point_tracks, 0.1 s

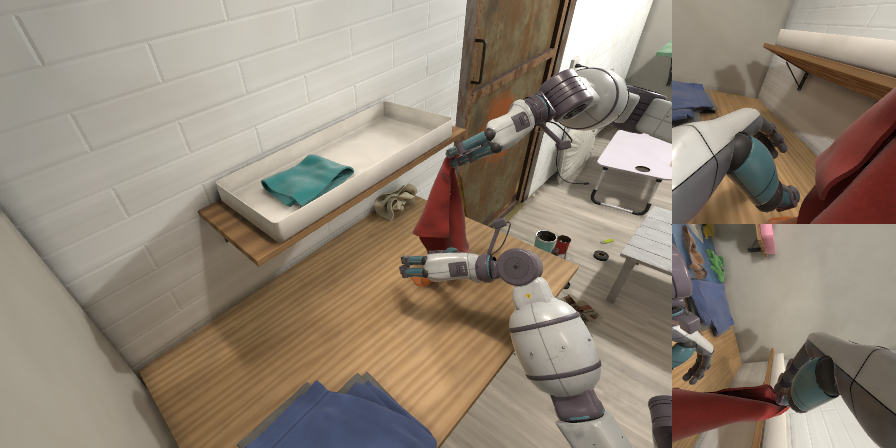R 275 -151 848, -71 31 63, -56 29 -77, 0, tips 20 50 154, 30 62 155, 7 62 154. L 223 92 989, -30 -3 95, 93 -21 28, 60, tips 21 -18 153, 30 -98 155, 6 -98 154. Base. Camera 844, -11 -78 -61
0: (508.8, 132.0, 0.772)
1: (457.1, 155.9, 0.856)
2: (454.4, 157.2, 0.840)
3: (0.020, 0.050, 0.154)
4: (0.030, 0.062, 0.155)
5: (0.007, 0.062, 0.154)
10: (445.3, 263.6, 0.875)
11: (432.0, 254.0, 1.001)
12: (405.8, 261.2, 0.978)
13: (0.021, -0.018, 0.153)
14: (0.030, -0.098, 0.155)
15: (0.006, -0.098, 0.154)
base: (0.000, 0.000, 0.000)

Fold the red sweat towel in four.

0: (503.8, 136.0, 0.761)
1: (451.9, 159.8, 0.844)
2: (449.1, 161.3, 0.829)
3: (0.026, 0.086, 0.137)
4: (0.028, 0.039, 0.143)
5: (0.007, 0.052, 0.148)
10: (445.6, 262.9, 0.876)
11: (432.6, 253.4, 1.002)
12: (406.4, 260.5, 0.980)
13: (0.022, -0.018, 0.153)
15: (0.006, -0.097, 0.154)
